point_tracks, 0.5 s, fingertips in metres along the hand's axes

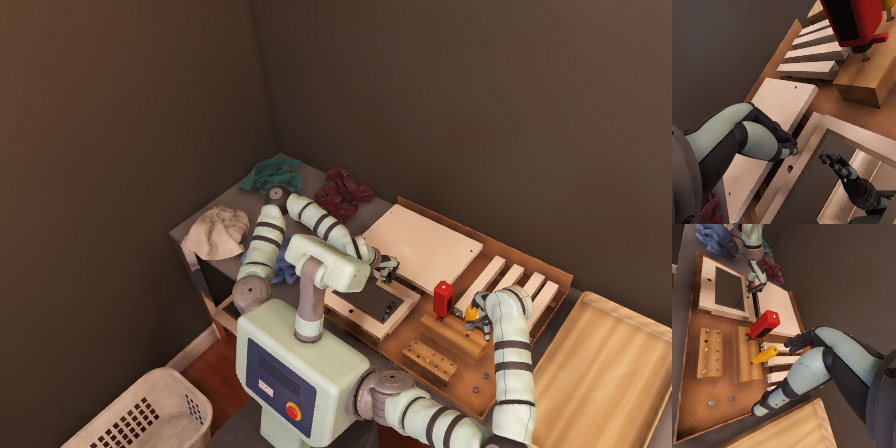R 348 230 1266, 9 72 69, -7 -68 73, 81, tips 13 -10 103, 18 89 104, 3 90 105. L 162 168 1601, 9 72 69, -85 41 -32, 0, tips 12 -34 105, 18 -40 105, 3 -47 106. Base. Camera 1373, -9 -72 -69
0: (485.6, 287.2, 1.183)
1: (486.3, 336.8, 1.229)
2: (474.8, 302.5, 1.302)
3 thumb: (0.013, -0.010, 0.103)
4 index: (0.018, 0.089, 0.104)
5 middle: (0.003, 0.090, 0.105)
10: (387.5, 251.3, 1.518)
11: (385.7, 279.9, 1.597)
12: (391.1, 276.9, 1.604)
13 thumb: (0.012, -0.034, 0.105)
14 index: (0.018, -0.040, 0.105)
15 middle: (0.003, -0.047, 0.106)
base: (0.000, 0.000, 0.000)

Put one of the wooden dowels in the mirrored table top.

0: (485.5, 287.2, 1.184)
1: (486.3, 336.8, 1.229)
2: (474.8, 302.6, 1.302)
10: (373.3, 223.7, 1.604)
11: (372.4, 252.3, 1.682)
12: (377.0, 249.1, 1.691)
13 thumb: (0.013, -0.041, 0.103)
14 index: (0.017, -0.038, 0.104)
15 middle: (0.004, -0.044, 0.105)
